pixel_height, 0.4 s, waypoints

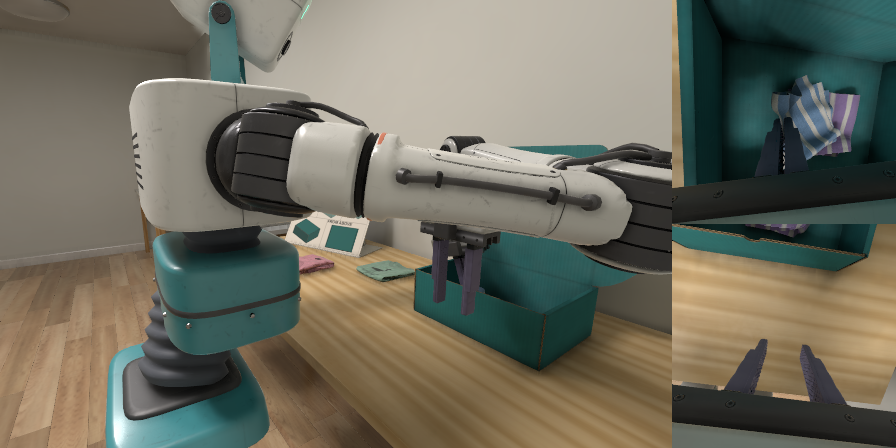R 211 259 579, 0 100 0, 56 0 -83, 50. L 350 359 824, 26 96 -14, 70 -28 -66, 3. Base. Camera 405, 0 20 98, 100 0 0

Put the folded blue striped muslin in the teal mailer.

R452300145 L470296043501491504503 B500500500
